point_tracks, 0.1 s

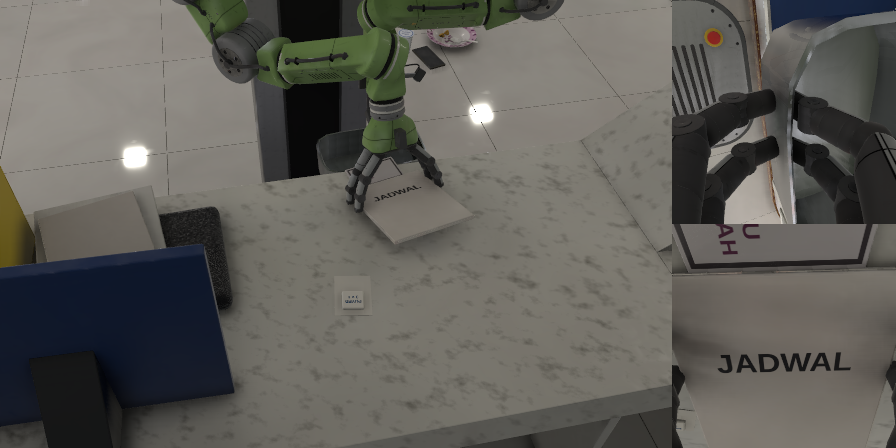R 108 -60 1240, 13 86 49, 92 -29 27, 126, tips 18 -81 142, 18 80 142, -18 80 142, -18 -80 142. L 101 -192 1450, 4 89 45, 11 44 -89, 0, tips 19 3 145, 18 -11 144, -18 -9 145, -18 4 145. Camera 1663, 0 -68 -73
0: (388.4, 129.4, 1.181)
1: (357.8, 201.5, 1.220)
2: (429.4, 179.6, 1.259)
3: (0.018, -0.081, 0.142)
4: (0.018, 0.080, 0.142)
5: (-0.018, 0.080, 0.142)
6: (-0.018, -0.080, 0.142)
10: (381.3, 77.5, 1.396)
11: (382.9, 134.5, 1.441)
12: (381.3, 131.5, 1.459)
13: (0.019, 0.003, 0.145)
14: (0.018, -0.011, 0.144)
15: (-0.018, -0.009, 0.145)
16: (-0.018, 0.004, 0.145)

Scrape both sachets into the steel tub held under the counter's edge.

0: (381.2, 120.1, 1.199)
1: (351.2, 191.5, 1.239)
2: (421.9, 170.2, 1.278)
3: (0.018, -0.064, 0.148)
4: (0.018, 0.055, 0.150)
5: (-0.018, 0.055, 0.150)
6: (-0.018, -0.054, 0.150)
10: (381.4, 77.2, 1.396)
11: (382.9, 134.3, 1.440)
12: (381.3, 131.4, 1.457)
13: (0.020, -0.024, 0.127)
14: (0.017, 0.029, 0.115)
15: (-0.019, 0.034, 0.109)
16: (-0.019, -0.036, 0.110)
